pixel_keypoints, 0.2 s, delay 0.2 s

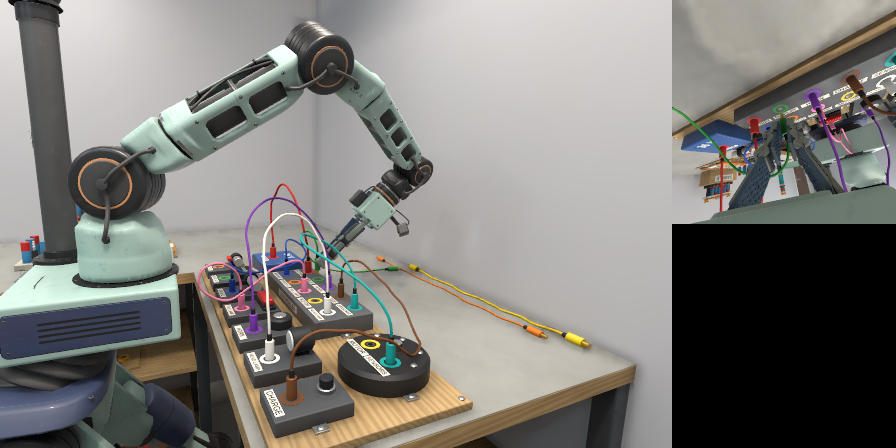R -25 75 886, -70 71 1, 15 16 -98, 11. Base. Camera 309, 1 -99 -17

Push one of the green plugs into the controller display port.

R525501503488556497489560509
